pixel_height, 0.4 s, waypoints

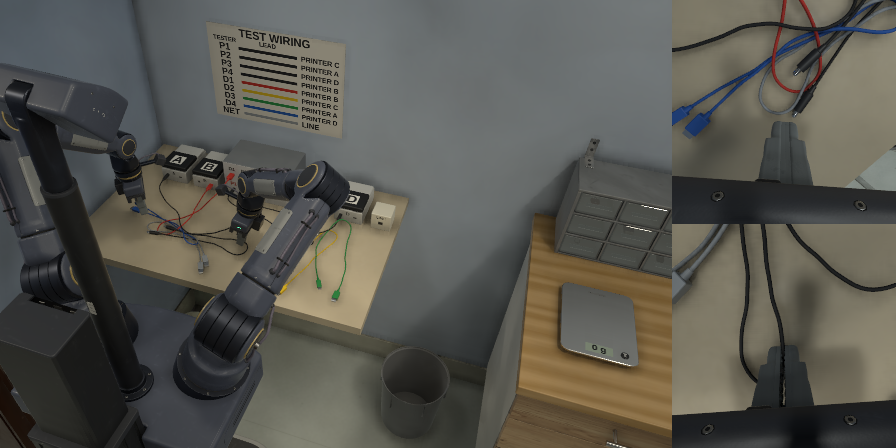R -236 1091 1160, -24 97 8, 31 0 95, 2. L -514 1037 1218, 8 100 2, 33 -1 -94, 0. Base. Camera 1116, 2 66 75, 100 -3 0

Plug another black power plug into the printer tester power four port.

R241239024500500500498 L157210041500514504500 B500500500
